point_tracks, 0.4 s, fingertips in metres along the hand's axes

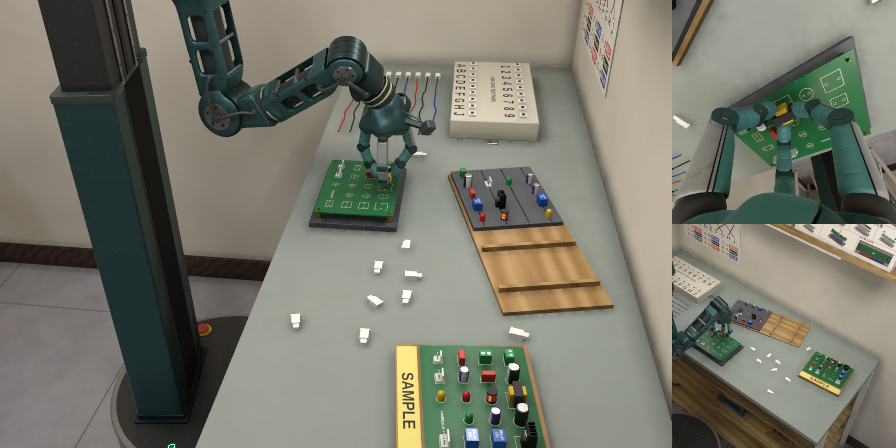R 92 -95 1333, 4 83 55, -94 22 -27, 21, tips 0 -19 152, 17 10 152, -16 9 152. Base. Camera 715, -4 -84 -55
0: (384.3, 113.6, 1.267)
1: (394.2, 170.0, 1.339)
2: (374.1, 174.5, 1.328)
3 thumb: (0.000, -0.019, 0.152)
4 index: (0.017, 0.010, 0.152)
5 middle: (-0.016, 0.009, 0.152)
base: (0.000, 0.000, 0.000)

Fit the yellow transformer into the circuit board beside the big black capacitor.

0: (384.7, 115.2, 1.269)
1: (391.0, 172.3, 1.339)
2: (378.0, 175.1, 1.332)
3 thumb: (0.000, -0.006, 0.146)
4 index: (0.003, 0.000, 0.144)
5 middle: (-0.001, -0.001, 0.144)
